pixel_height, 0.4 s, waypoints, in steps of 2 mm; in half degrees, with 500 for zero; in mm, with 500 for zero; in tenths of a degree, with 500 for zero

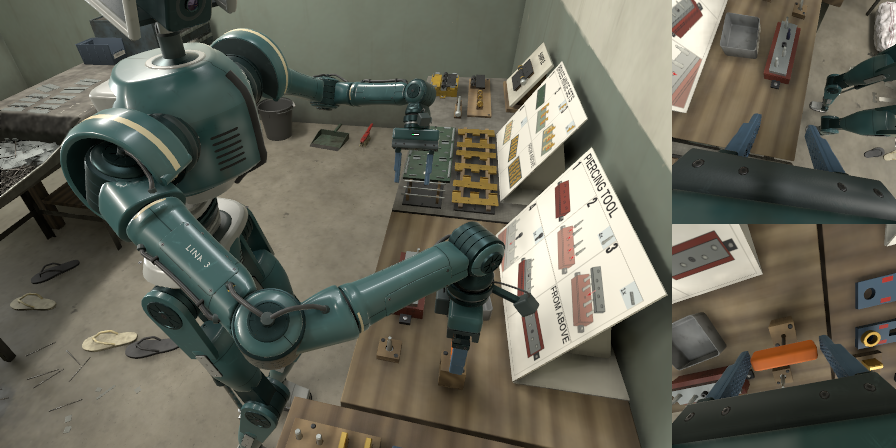R 172 617 446, 0 100 -1, -26 -1 -97, 94. L 155 578 899, -13 82 -56, -97 1 24, 62. Base. Camera 1548, -4 62 78, 100 6 0

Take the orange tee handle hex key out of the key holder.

R457342463500500500500 L411178485
